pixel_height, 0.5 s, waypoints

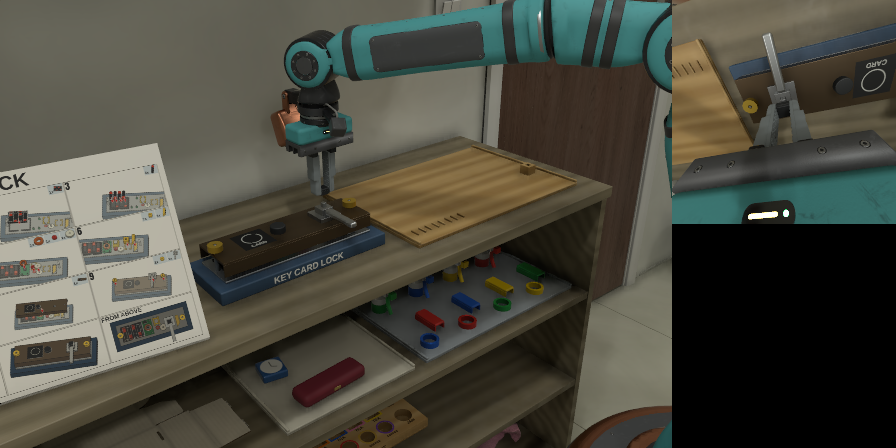R -41 468 1126, 1 100 0, -81 1 -59, 17. Base. Camera 592, -2 43 90, 100 4 0

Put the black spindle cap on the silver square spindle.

R322191112499500500491
